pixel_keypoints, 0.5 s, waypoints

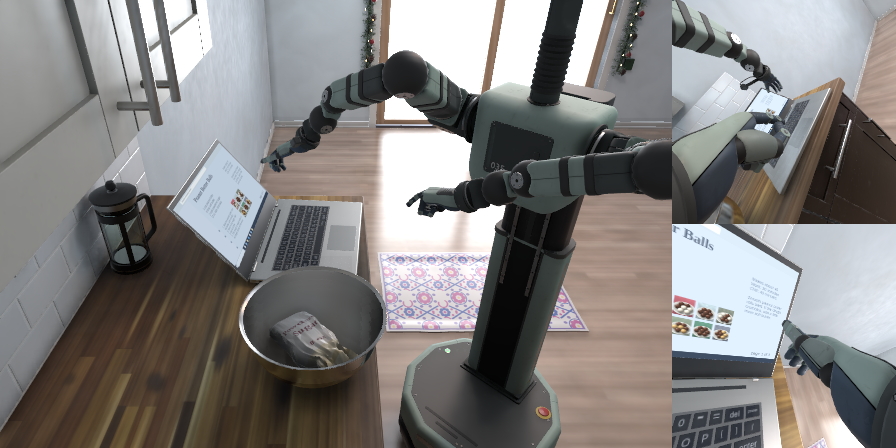R -139 -128 1320, -16 91 37, -73 -36 57, 0, tips 54 81 67, 19 68 88, 4 71 93, -12 66 89. L 202 -11 1108, -27 68 68, 78 57 -27, 0, tips 27 -66 79, 24 -92 102, 4 -34 54, -8 -31 49. Camera 734, 0 -84 -55

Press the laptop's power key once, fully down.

R460384492462446514457441512t499500500i500500500m500500500r500500500 L611432500t500500500i500500500m500500500r500500500
